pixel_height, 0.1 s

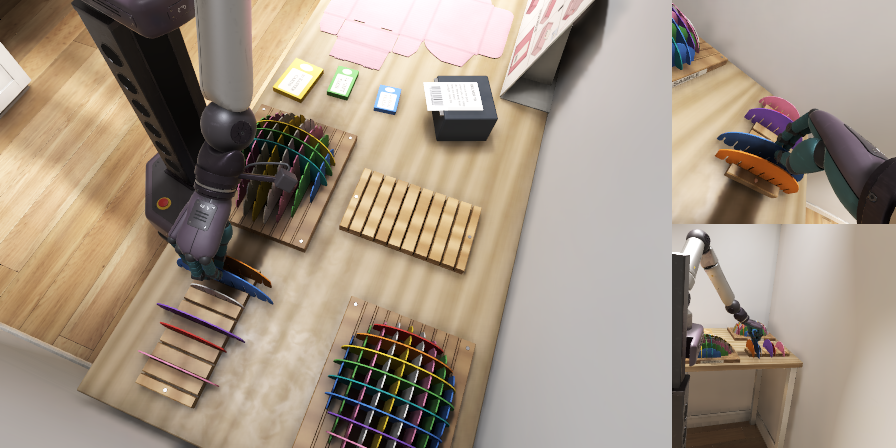R -178 670 250, -7 98 -16, -36 -18 -92, 0, tips 15 41 124, 24 53 125, 7 53 126, -10 40 60, -21 40 54. Base. Camera 754, 2 90 44, 100 -3 0

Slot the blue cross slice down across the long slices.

R215266086500500500501t501514495i499494498m498491496r500501497l500501498 B500500500
